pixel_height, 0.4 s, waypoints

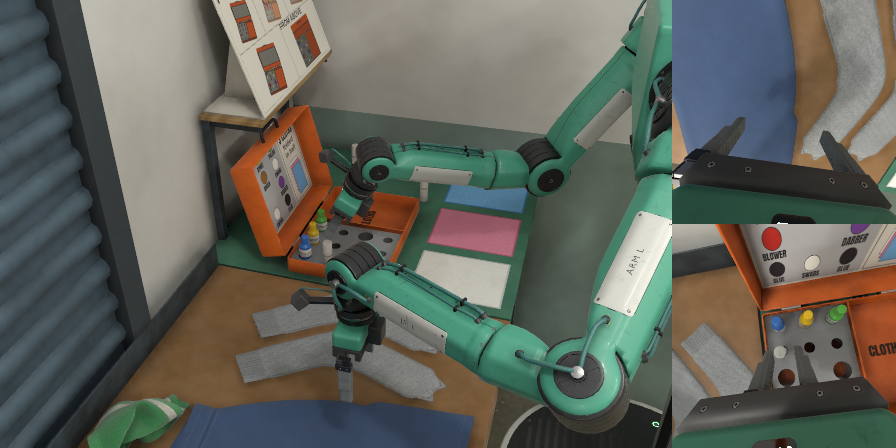R -34 886 1315, -44 88 15, 31 -1 95, 30. L 11 885 887, 0 100 0, 32 0 95, 110. Base. Camera 999, -2 55 83, 100 3 0

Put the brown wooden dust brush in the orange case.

R369199112500506498500 L356368115 B500500500
